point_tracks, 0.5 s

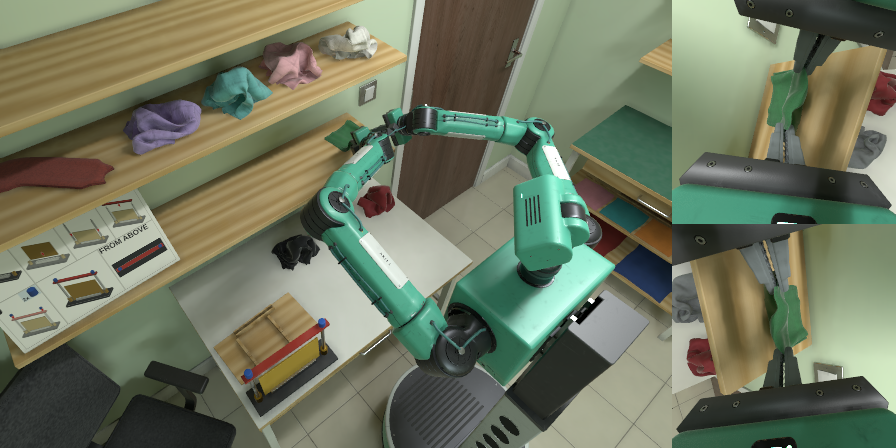R 140 -318 1496, -63 -1 77, -42 -84 -35, 4. L 64 -273 1455, -31 -27 91, 43 82 38, 3. Base. Camera 1405, -1 -63 -77
0: (401.9, 124.8, 1.403)
1: (376.9, 133.8, 1.500)
2: (374.3, 127.6, 1.492)
10: (367.6, 145.2, 1.345)
11: (355.6, 144.6, 1.459)
12: (352.7, 138.4, 1.450)
base: (0.000, 0.000, 0.000)

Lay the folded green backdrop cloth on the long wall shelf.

0: (404.2, 133.4, 1.413)
1: (380.0, 143.1, 1.511)
2: (377.6, 137.9, 1.505)
10: (370.0, 154.0, 1.354)
11: (358.7, 154.4, 1.470)
12: (356.0, 149.0, 1.463)
